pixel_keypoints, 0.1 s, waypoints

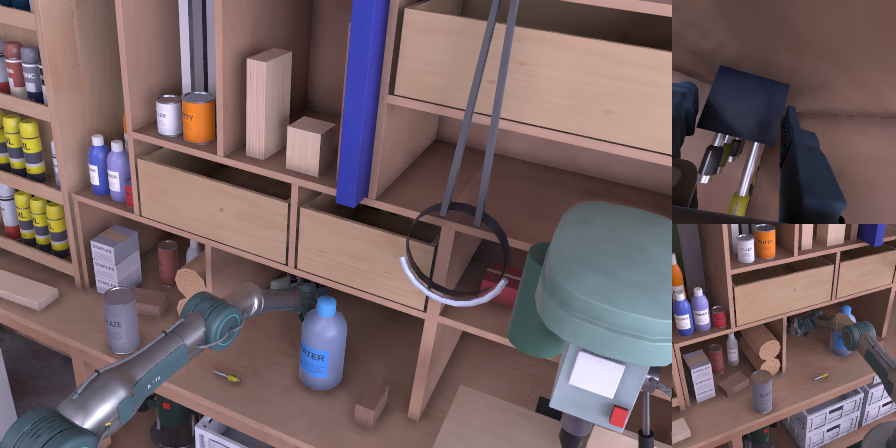R -138 212 1969, -18 5 98, -98 2 -19, 90. Camera 1204, 8 -87 -49

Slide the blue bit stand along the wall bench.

R459604500466599498443602502
